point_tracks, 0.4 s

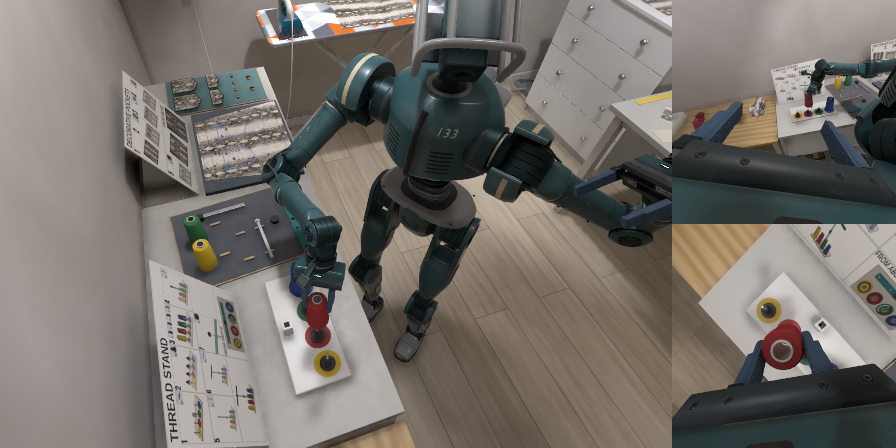R -45 192 980, -8 85 52, -98 -16 10, 49. L 464 -35 709, -91 40 9, -13 -49 86, 110. Base. Camera 1080, 1 -62 -79
0: (319.4, 263.5, 0.917)
1: (330.4, 306.0, 0.977)
2: (302.3, 300.9, 0.984)
10: (671.5, 174.2, 0.698)
11: (579.0, 187.2, 0.765)
12: (631.8, 220.9, 0.652)
base: (0.000, 0.000, 0.000)

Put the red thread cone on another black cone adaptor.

0: (319.1, 265.8, 0.922)
1: (328.2, 307.5, 0.982)
2: (304.2, 303.2, 0.988)
10: (671.4, 174.1, 0.698)
11: (579.0, 187.1, 0.765)
12: (631.7, 220.7, 0.653)
